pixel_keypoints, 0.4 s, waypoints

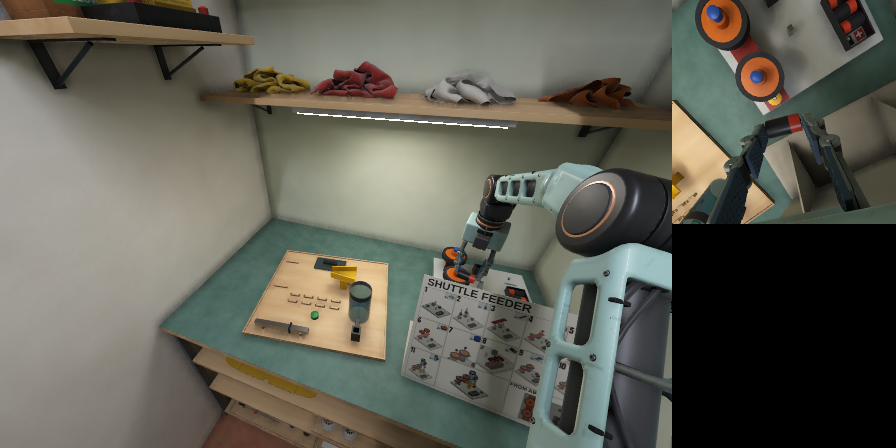R 405 138 750, 6 78 62, 81 33 -49, 49. Base. Camera 756, 0 -83 -56

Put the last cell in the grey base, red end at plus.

R697543495667577494690586514 B500500500
